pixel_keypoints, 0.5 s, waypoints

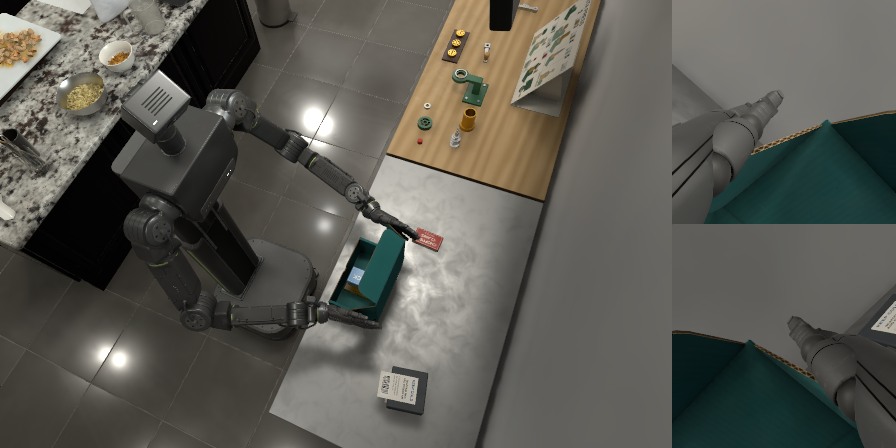R 84 228 1372, 77 -58 25, 64 71 -31, 25, tips 46 87 62, 22 121 82, 4 129 86, -15 122 81, -33 102 74. L 172 57 1449, 3 92 -38, -100 3 0, 26, tips 49 -87 62, 22 -121 81, 3 -129 86, -15 -122 82, -32 -99 76. Base. Camera 1549, -9 -43 -90

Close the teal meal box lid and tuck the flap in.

R501623500530584498537599501t501500500i500499500m500500499r500499501l500502497 L542489473541544473556541476t497499500i500500500m500500500r500501500l499495495 B500500500
